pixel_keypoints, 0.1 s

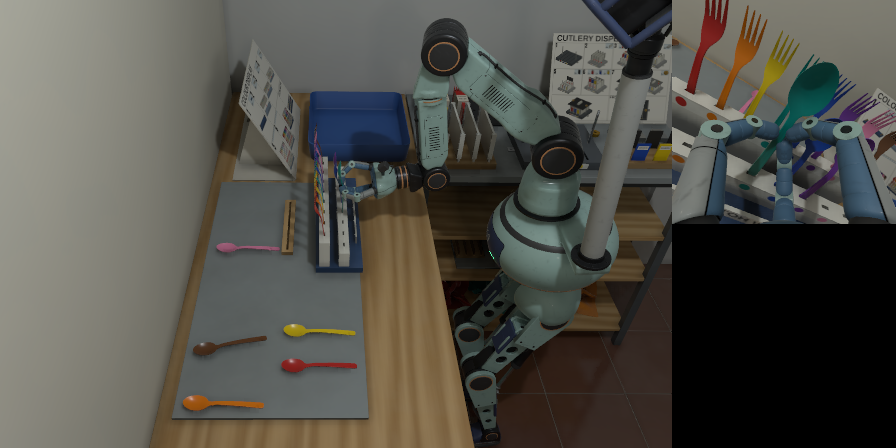R 7 -98 1611, -99 14 -1, -10 -66 74, 8, tips 0 -14 132, 9 5 131, -9 6 131. Base. Camera 1973, 2 -76 -65

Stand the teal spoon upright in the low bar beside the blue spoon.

R547434501502447503501439499t500506497i499496498m501495498 B500500500
